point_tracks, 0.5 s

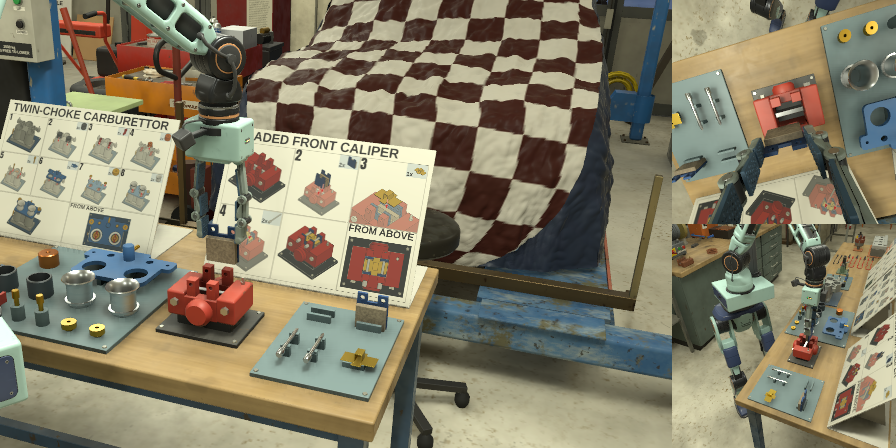R -190 4 1200, -4 93 37, -95 -14 26, 55. Base. Camera 627, 4 -93 -37
0: (219.0, 156.0, 1.156)
1: (241.4, 229.0, 1.190)
2: (200.2, 222.5, 1.209)
base: (0.000, 0.000, 0.000)

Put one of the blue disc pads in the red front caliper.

0: (209.8, 161.2, 1.159)
1: (229.2, 233.5, 1.194)
2: (193.4, 227.7, 1.211)
